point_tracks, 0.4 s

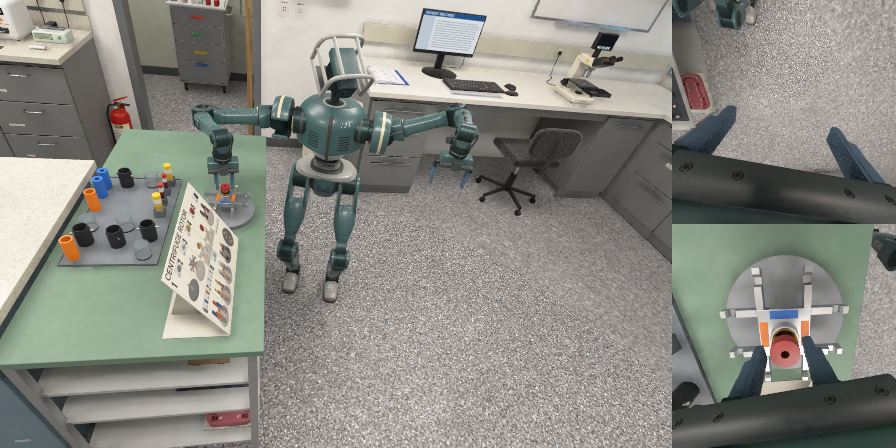R -435 -150 1458, -13 74 66, 95 -8 29, 44. L 419 -158 1412, -13 75 65, 99 16 2, 110. Base. Camera 1034, 13 -75 -65
0: (221.7, 158.4, 1.379)
1: (215.3, 185.2, 1.449)
2: (232.2, 184.3, 1.467)
10: (456.5, 153.7, 1.334)
11: (462.5, 184.0, 1.413)
12: (428.7, 178.5, 1.411)
base: (0.000, 0.000, 0.000)

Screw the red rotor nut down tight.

0: (221.7, 158.5, 1.379)
1: (218.5, 185.0, 1.452)
2: (229.0, 184.5, 1.464)
